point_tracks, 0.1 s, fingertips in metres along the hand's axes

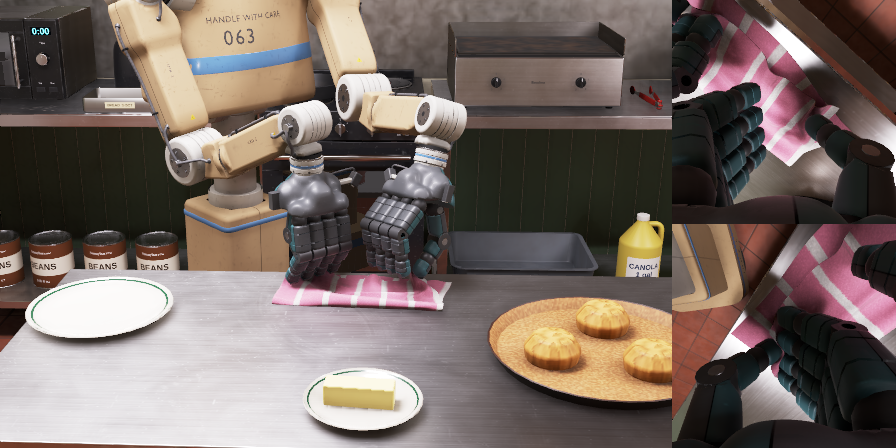R -46 74 1711, 3 94 33, 55 26 -79, 0, tips 0 -17 180, 43 3 183, 14 3 183, -14 3 183, -43 3 183. L 127 67 1692, -23 97 6, 79 16 59, 50, tips 0 40 181, 43 -36 183, 14 -36 183, -14 -36 183, -43 -36 183. Camera 1592, -1 -94 -34
0: (307.5, 201.1, 1.671)
1: (307.2, 261.6, 1.719)
2: (312.9, 264.8, 1.703)
3 thumb: (0.000, -0.017, 0.180)
4 index: (0.043, 0.003, 0.183)
5 middle: (0.014, 0.003, 0.183)
6 ring: (-0.014, 0.003, 0.183)
7 little: (-0.043, 0.003, 0.183)
10: (420.4, 195.9, 1.685)
11: (418.8, 262.5, 1.713)
12: (390.0, 257.5, 1.671)
13 thumb: (0.000, 0.040, 0.181)
14 index: (0.043, -0.036, 0.183)
15 middle: (0.014, -0.036, 0.183)
16 ring: (-0.014, -0.036, 0.183)
17 little: (-0.043, -0.036, 0.183)

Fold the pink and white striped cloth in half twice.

0: (307.5, 201.1, 1.674)
1: (307.9, 261.2, 1.723)
2: (313.7, 264.4, 1.706)
3 thumb: (0.000, 0.005, 0.170)
4 index: (0.043, -0.007, 0.179)
5 middle: (0.014, -0.007, 0.179)
6 ring: (-0.014, -0.007, 0.179)
7 little: (-0.043, -0.007, 0.179)
10: (421.6, 195.8, 1.688)
11: (419.3, 262.5, 1.714)
12: (390.1, 256.6, 1.675)
13 thumb: (0.000, 0.040, 0.180)
14 index: (0.043, -0.036, 0.184)
15 middle: (0.014, -0.036, 0.184)
16 ring: (-0.014, -0.037, 0.184)
17 little: (-0.043, -0.037, 0.184)
